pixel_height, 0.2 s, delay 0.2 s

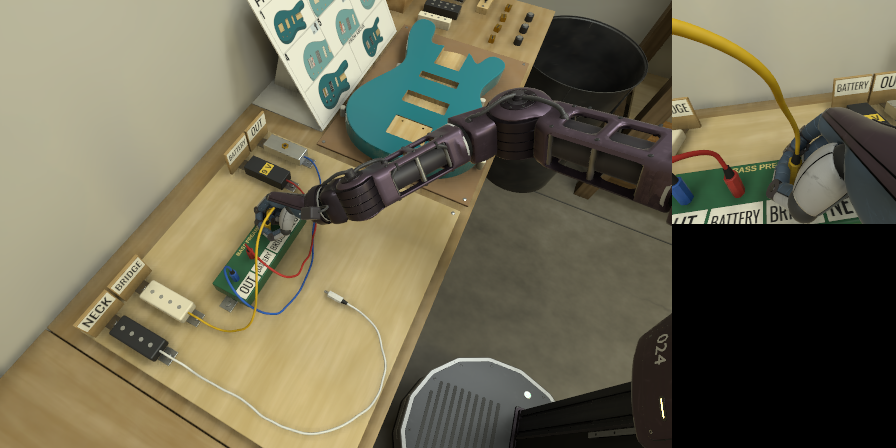R -124 611 342, -57 70 -43, -61 -1 79, 0, tips 16 35 88, 16 44 90, 6 38 52, -9 36 47, -18 35 43. Base. Camera 656, 1 86 51, 100 -1 0

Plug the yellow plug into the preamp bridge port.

R262232045500500500500t501513493i503488492m500500501r500499500l500500500 B500500500
